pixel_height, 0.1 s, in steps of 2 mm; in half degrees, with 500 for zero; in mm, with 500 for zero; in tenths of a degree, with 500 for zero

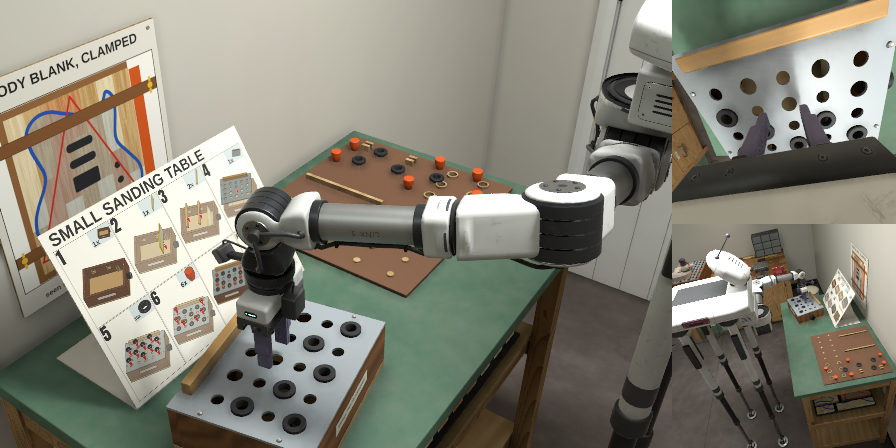R -92 779 819, 0 100 0, 39 0 92, 43. Base. Camera 1758, 0 57 82, 100 0 0

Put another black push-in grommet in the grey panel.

R291324489501500500500
